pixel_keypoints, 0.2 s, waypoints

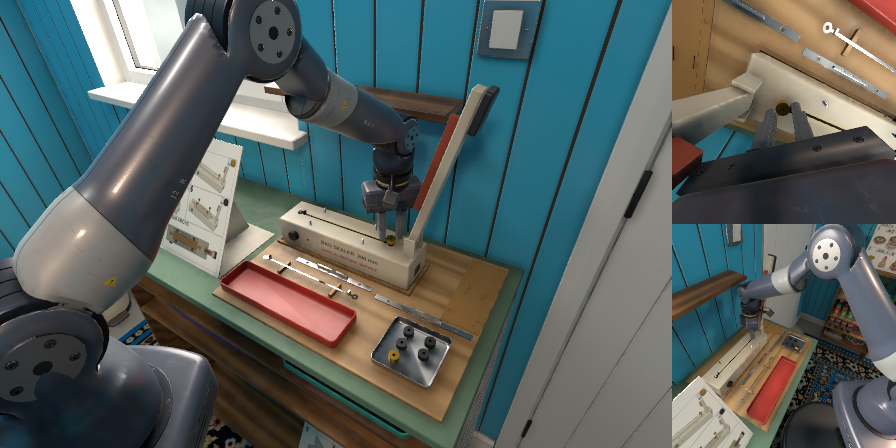R 115 20 804, 6 81 59, -99 13 -8, 24. Base. Camera 600, -6 -81 -59

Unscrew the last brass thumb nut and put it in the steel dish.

R554439499559509504545517496 B500500500
